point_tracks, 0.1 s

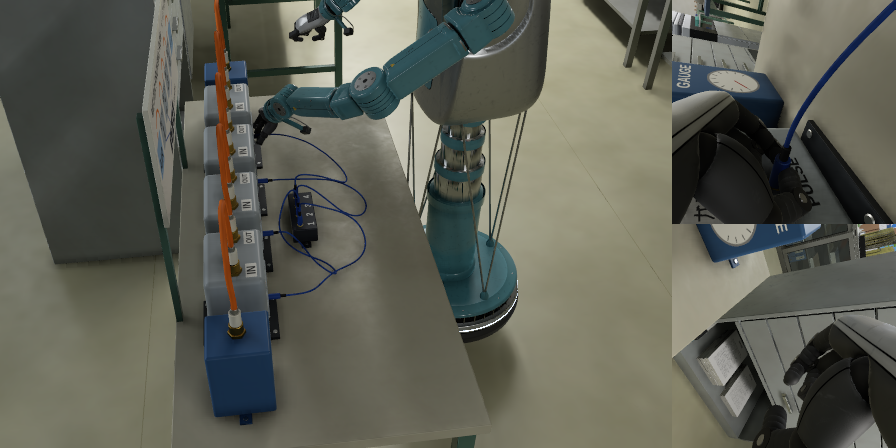R -86 -557 2318, -7 31 95, -99 9 -10, 13, tips 18 27 106, 17 67 107, 6 44 74. L -224 -232 2110, -53 70 48, 12 62 -78, 0, tips 21 -36 104, 19 -55 106, 6 -45 63. Base. Camera 1204, -1 -78 -63
0: (308.0, 17.1, 2.204)
1: (312.0, 39.1, 2.319)
2: (301.1, 39.9, 2.316)
3: (0.018, 0.027, 0.106)
4: (0.017, 0.067, 0.107)
5: (0.006, 0.044, 0.074)
10: (275.1, 105.4, 2.052)
11: (253.9, 141.0, 2.102)
12: (253.7, 137.2, 2.118)
13: (0.021, -0.036, 0.104)
14: (0.019, -0.055, 0.106)
15: (0.006, -0.045, 0.063)
base: (0.000, 0.000, 0.000)

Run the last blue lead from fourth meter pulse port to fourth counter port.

0: (307.5, 17.4, 2.204)
1: (311.5, 39.4, 2.319)
2: (300.8, 40.1, 2.316)
5: (0.006, 0.043, 0.074)
10: (270.7, 104.7, 2.044)
11: (249.4, 140.4, 2.094)
12: (249.1, 136.5, 2.109)
13: (0.021, -0.055, 0.094)
14: (0.023, -0.036, 0.094)
